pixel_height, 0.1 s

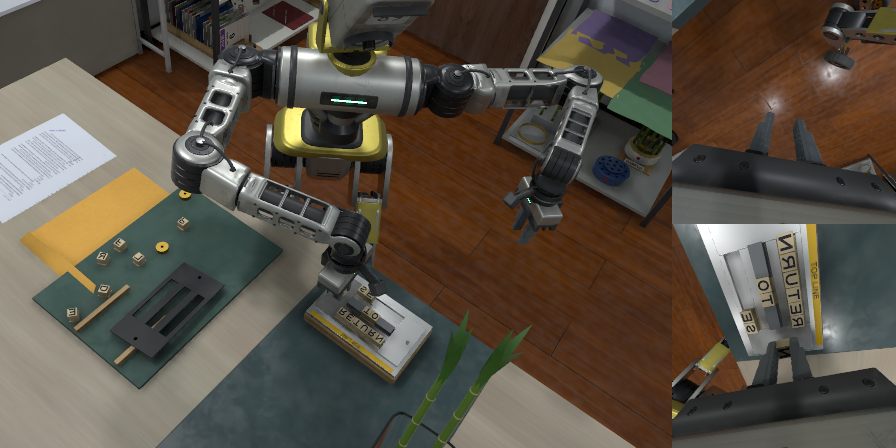R 136 986 645, 7 99 10, -57 12 -81, 17. L 527 955 806, 0 100 0, -17 0 99, 28. Base. Camera 1075, 10 77 63, 99 -13 0

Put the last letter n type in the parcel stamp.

R368291089500503499496 L520231120500500500500 B500500500
